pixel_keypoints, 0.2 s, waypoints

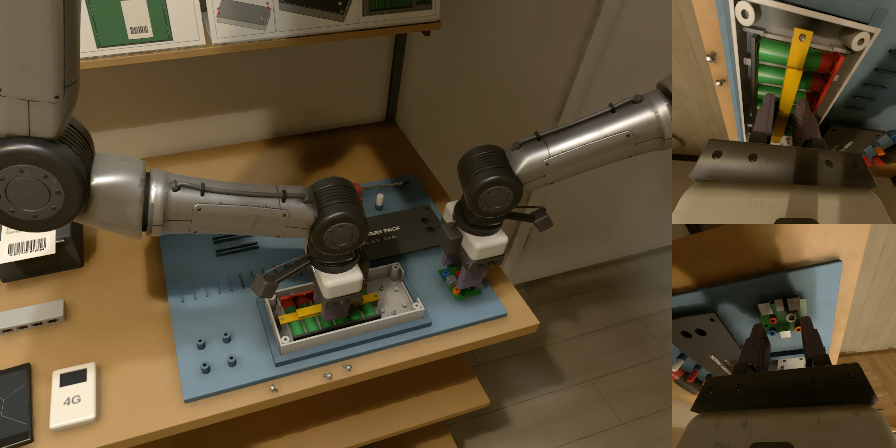R 194 67 852, -4 72 70, 32 67 -67, 40. L -8 114 803, -4 72 70, -32 -67 67, 24. Base. Camera 688, 4 -72 -69

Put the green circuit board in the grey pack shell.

R639488511615556504629586517 L497530500489599500499633500 B500500500
